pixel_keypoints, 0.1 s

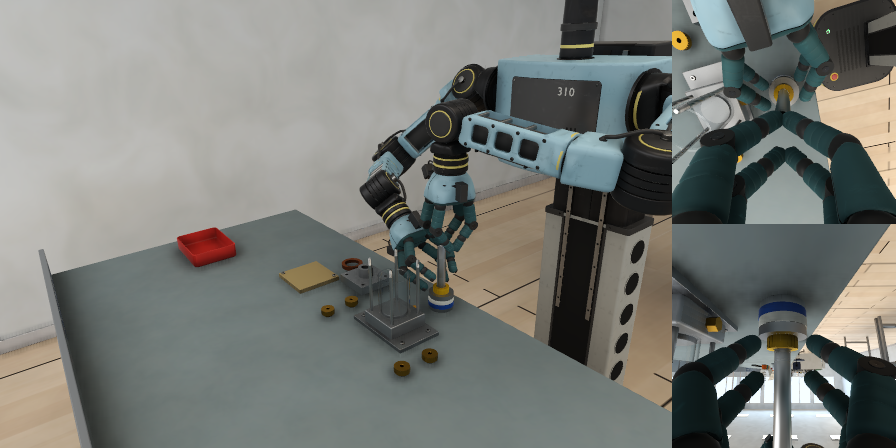R 197 100 980, 46 78 -42, 84 -24 48, 37, tips 19 -27 131, 19 27 131, -19 27 131, -19 -27 131. L 204 31 922, 5 92 39, 95 -16 26, 0, tips 18 5 131, 19 -8 131, -19 -5 131, -19 7 131. Base. Camera 530, -6 -93 -37

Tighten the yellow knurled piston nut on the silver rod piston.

R566507474594587481613570493t500500500i500501500m500501500r500500500 L611441506614532504605535504t500493498i500512496m500509496r500492497
